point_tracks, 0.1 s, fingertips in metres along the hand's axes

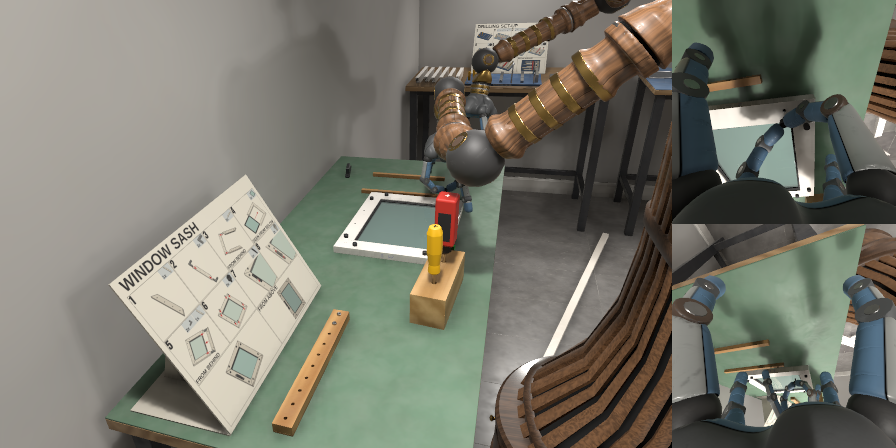R 435 -242 1656, -14 97 18, 19 21 -96, 195, tips 0 -109 179, 110 0 179, 0 110 179, -110 0 179. L 315 -93 1449, 6 89 46, 95 -19 24, 7, tips 0 13 162, 122 0 174, 0 -14 162, -125 0 173. Base. Camera 653, -6 -89 -46
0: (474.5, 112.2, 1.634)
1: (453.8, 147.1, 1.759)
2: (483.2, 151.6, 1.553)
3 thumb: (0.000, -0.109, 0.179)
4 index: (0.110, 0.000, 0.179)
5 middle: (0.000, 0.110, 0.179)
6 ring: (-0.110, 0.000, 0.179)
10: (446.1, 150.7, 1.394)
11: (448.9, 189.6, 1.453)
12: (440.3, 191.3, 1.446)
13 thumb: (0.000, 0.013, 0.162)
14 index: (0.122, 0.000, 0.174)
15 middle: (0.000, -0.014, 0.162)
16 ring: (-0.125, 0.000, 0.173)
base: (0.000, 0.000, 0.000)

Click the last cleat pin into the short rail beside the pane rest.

0: (474.5, 112.1, 1.634)
1: (453.8, 147.1, 1.759)
2: (483.2, 151.6, 1.552)
5 middle: (0.000, 0.109, 0.179)
6 ring: (-0.109, 0.000, 0.179)
10: (446.4, 151.7, 1.396)
11: (447.6, 190.8, 1.453)
12: (441.4, 192.0, 1.448)
13 thumb: (0.000, 0.011, 0.160)
14 index: (0.121, 0.000, 0.174)
15 middle: (0.000, -0.010, 0.159)
